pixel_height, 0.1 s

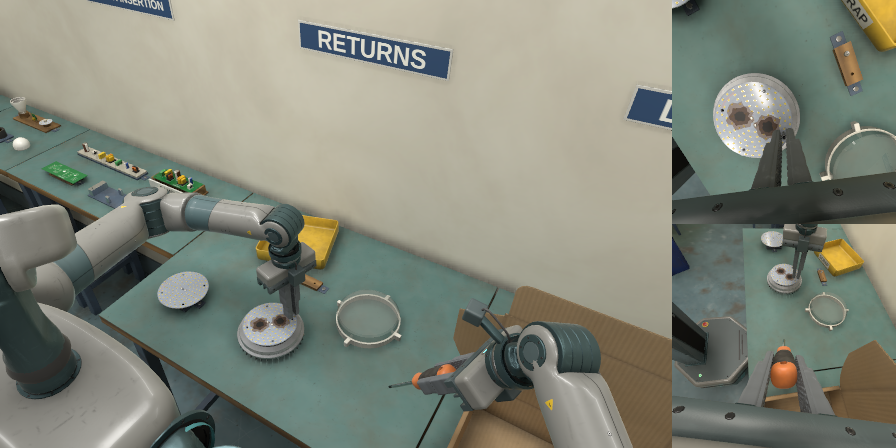R 151 696 461, -39 82 42, 74 0 68, 32. L -115 894 777, 0 100 0, 74 0 67, 8. Base. Camera 968, -1 63 78, 100 1 0

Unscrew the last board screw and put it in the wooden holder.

R434377272500500500468 L293299086500540500492 B500500500
